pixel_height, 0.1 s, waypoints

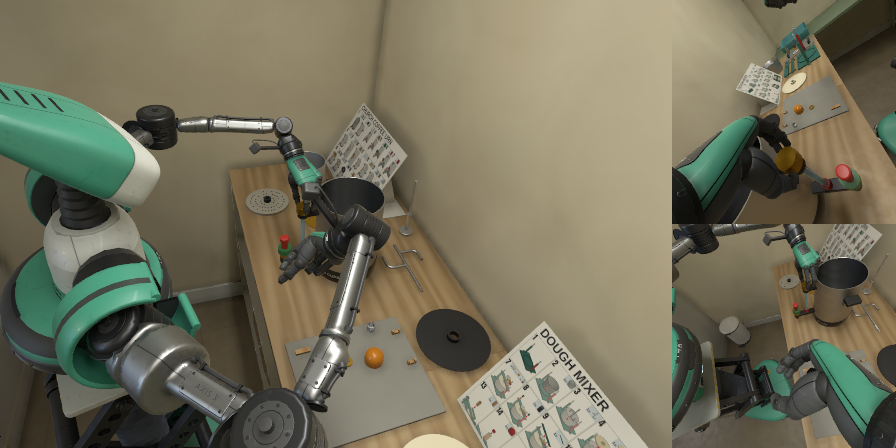R -57 622 598, -67 71 -22, 10 38 92, 29, tips 15 25 124, 24 69 125, 6 69 125, -10 40 66, -21 39 60. L -46 774 1005, 9 99 -14, -57 16 81, 37, tips 15 -20 124, 24 -72 125, 6 -71 125, -10 -43 56, -22 -42 51. Base. Camera 1034, 4 64 77, 100 -6 0

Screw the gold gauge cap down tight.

R286272412500500500501t500499500i500500500m500500500r500500500 L302205260501432499505t500502500i500499500m500498500r500501503l500502502 B500500500
